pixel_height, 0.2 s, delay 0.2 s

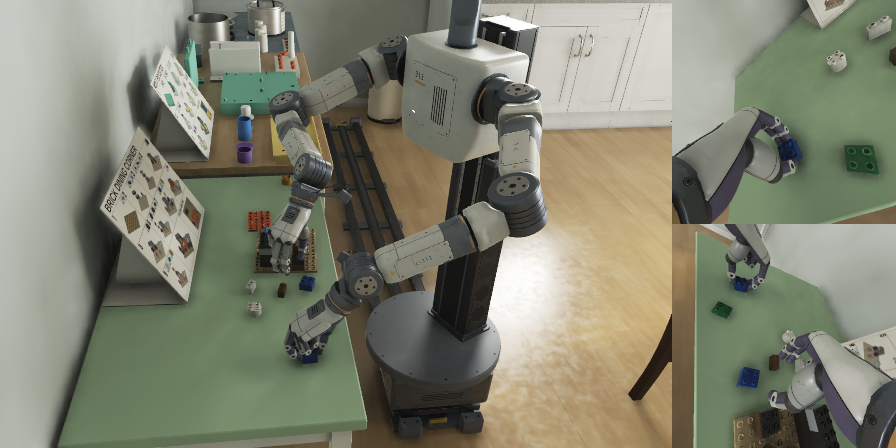R -82 848 1167, 0 100 1, -54 0 -84, 53, tips 15 13 124, 24 81 126, 6 81 125, -10 40 66, -21 39 60. L -35 896 922, 0 100 0, 98 0 17, 26, tips 16 -25 124, 24 -66 125, 6 -66 126, -10 -43 56, -22 -42 50. Base. Camera 918, 1 53 85, 100 -3 0

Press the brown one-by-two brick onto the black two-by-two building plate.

R285268064499464500501t500500500i500500500m500500500r500500500l500500500 L308350021500500500485t503476493i498513496m499512496r500501500l500500500 B500500500
